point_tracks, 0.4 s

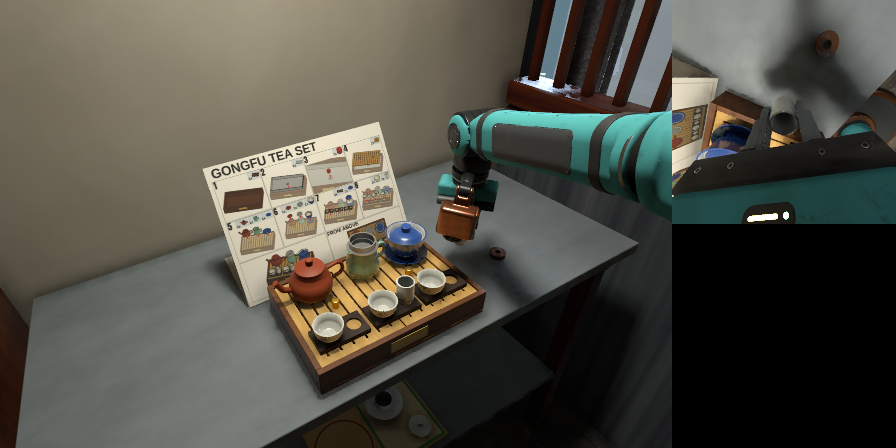R 270 15 882, 6 82 57, 93 17 -33, 32. Camera 1425, -6 -82 -57
0: (467.6, 181.1, 0.814)
1: (448.0, 227.9, 0.891)
2: (473.1, 232.2, 0.874)

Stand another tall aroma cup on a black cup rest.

0: (448.5, 158.7, 0.729)
1: (430.7, 211.8, 0.808)
2: (454.1, 217.8, 0.787)
